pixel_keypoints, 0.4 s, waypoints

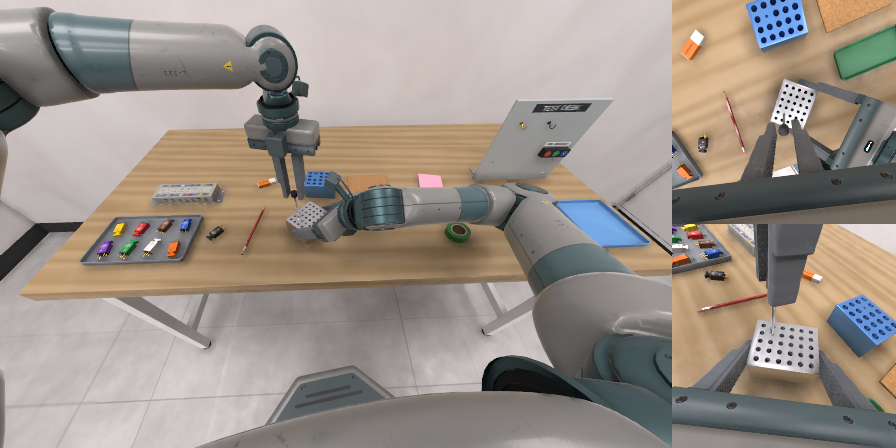R -68 -6 609, -58 8 81, 63 -59 51, 95. L -99 -74 527, -1 66 76, 98 16 -13, 24. Camera 492, 0 -65 -76

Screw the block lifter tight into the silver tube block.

R500488500460513503487479497 L448382497466447514447454482
